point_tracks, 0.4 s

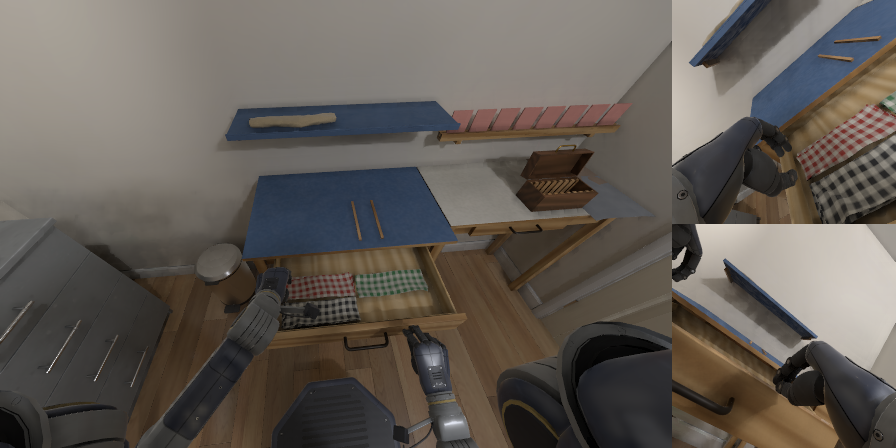R 195 294 597, -8 -19 98, -7 -98 -20, 0, tips 15 45 124, 24 51 125, 7 52 124, -10 41 57, -21 40 52. L -144 185 638, -2 47 88, 7 88 -47, 27, tips 15 -26 124, 24 -68 126, 7 -67 126, -10 -41 66, -21 -39 60. Base. Head -6 49. Camera 1443, 0 -66 -75
0: (430.3, 371.1, 0.480)
1: (408.1, 336.7, 0.599)
2: (408.1, 330.1, 0.595)
3: (0.015, 0.045, 0.124)
4: (0.024, 0.051, 0.125)
5: (0.007, 0.052, 0.124)
6: (-0.010, 0.041, 0.057)
7: (-0.021, 0.040, 0.052)
10: (275.5, 276.9, 0.533)
11: (284.3, 296.4, 0.627)
12: (284.9, 279.8, 0.649)
13: (0.015, -0.026, 0.124)
14: (0.024, -0.068, 0.126)
15: (0.007, -0.067, 0.126)
16: (-0.010, -0.041, 0.066)
17: (-0.021, -0.039, 0.060)
base: (0.000, 0.000, 0.000)
head: (-0.099, 0.850)

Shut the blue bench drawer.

0: (426.5, 387.4, 0.512)
1: (406.2, 344.7, 0.626)
2: (406.7, 339.3, 0.619)
3: (0.017, 0.059, 0.118)
4: (0.021, 0.043, 0.122)
5: (0.006, 0.046, 0.121)
6: (-0.010, 0.042, 0.057)
7: (-0.022, 0.042, 0.051)
10: (275.5, 276.9, 0.533)
11: (284.3, 296.5, 0.627)
12: (284.9, 279.7, 0.650)
13: (0.015, -0.025, 0.124)
14: (0.024, -0.068, 0.125)
16: (-0.010, -0.040, 0.065)
head: (-0.101, 0.850)
